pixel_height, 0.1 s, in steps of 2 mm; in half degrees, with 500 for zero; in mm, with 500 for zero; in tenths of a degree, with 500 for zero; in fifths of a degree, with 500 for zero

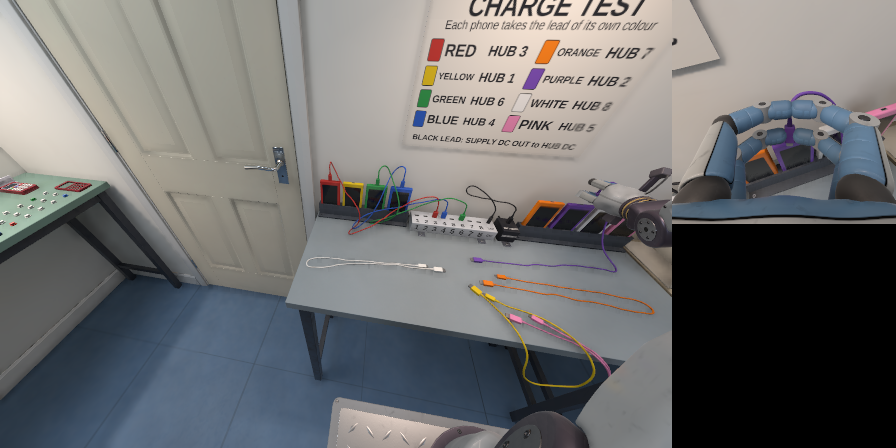R 739 355 534, 37 25 89, 90 13 -41, 0, tips 18 3 127, 18 13 127, -18 18 131, -18 -5 132. Base. Head 9 42. Camera 1415, 0 67 74, 100 0 0

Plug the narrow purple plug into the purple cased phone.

R589198518483519519501t500496502i500505502m500494498r500506497 B500500500 E500500
